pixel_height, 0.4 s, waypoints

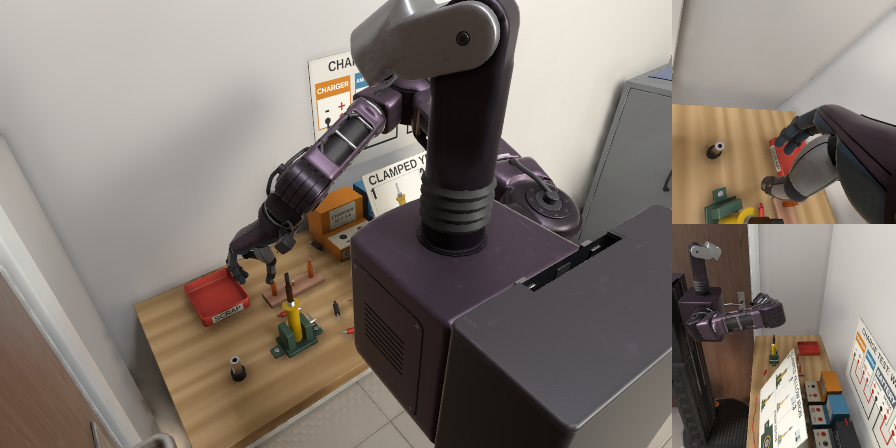R -163 488 545, 0 100 0, -98 0 21, 33, tips 13 16 105, 20 62 105, 5 62 105, -8 34 56, -18 33 49. Base. Camera 697, -3 58 82, 100 6 0

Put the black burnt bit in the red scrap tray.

R284264205500499499501t500500500i500500500m500500500r500499500l499500499 B500500500
